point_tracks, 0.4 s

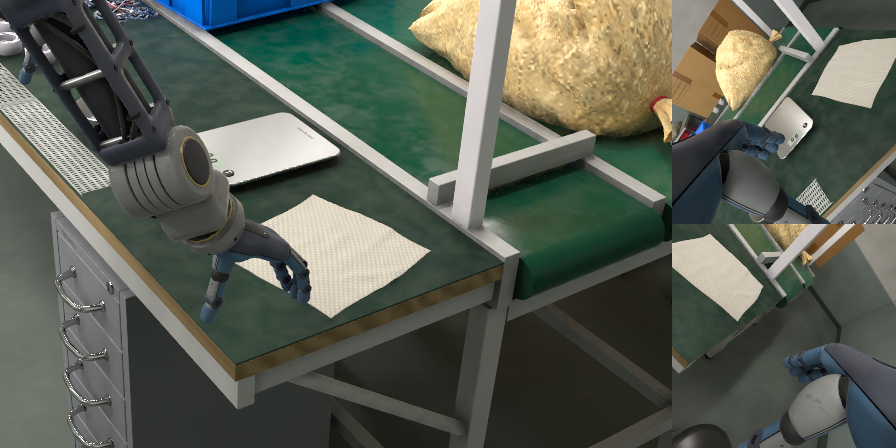R -90 79 1176, -6 85 53, 82 -26 51, 81, tips 13 -10 103, 18 89 104, 3 89 105, -11 90 102. L -353 -199 1444, -6 85 53, -82 26 -51, 81, tips 13 10 103, 18 -89 104, 3 -89 105, -11 -90 102. Camera 1611, 6 -85 -53
0: (252.1, 199.9, 1.113)
1: (207.7, 312.4, 1.150)
2: (289.9, 284.0, 1.202)
3: (0.013, -0.010, 0.103)
4: (0.018, 0.089, 0.104)
5: (0.003, 0.089, 0.105)
6: (-0.011, 0.090, 0.102)
10: (54.8, -21.0, 1.381)
11: (24.1, 76.1, 1.419)
12: (97.7, 61.1, 1.470)
13: (0.013, 0.010, 0.103)
14: (0.018, -0.089, 0.104)
15: (0.003, -0.089, 0.105)
16: (-0.011, -0.090, 0.102)

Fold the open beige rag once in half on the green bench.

0: (255.2, 192.0, 1.128)
1: (219.5, 302.0, 1.168)
2: (284.2, 276.7, 1.215)
3: (0.013, 0.001, 0.104)
4: (0.018, 0.075, 0.105)
5: (0.003, 0.077, 0.105)
6: (-0.011, 0.078, 0.102)
10: (75.8, -15.8, 1.386)
11: (50.3, 79.0, 1.429)
12: (111.7, 67.4, 1.470)
13: (0.013, -0.001, 0.104)
14: (0.018, -0.075, 0.105)
15: (0.003, -0.077, 0.105)
16: (-0.011, -0.078, 0.102)
